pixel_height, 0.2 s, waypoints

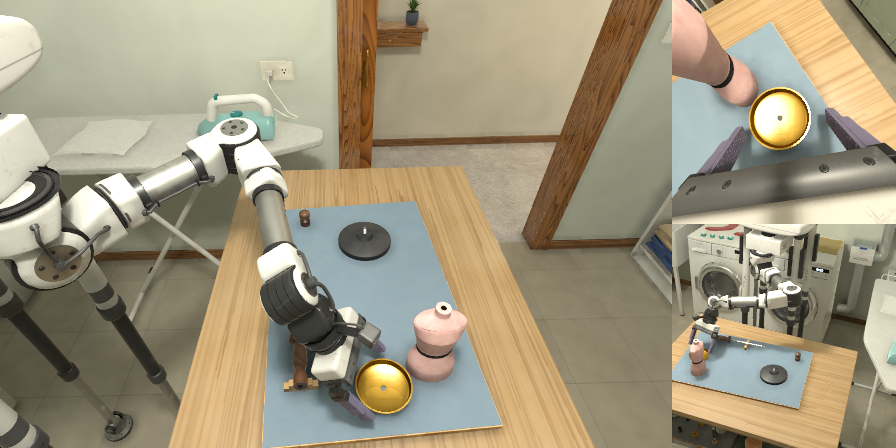R 47 623 328, 54 83 -12, -23 2 -97, 110. Base. Camera 680, -1 65 76, 100 2 0

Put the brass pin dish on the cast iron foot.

R376383036501503501500 B499500500
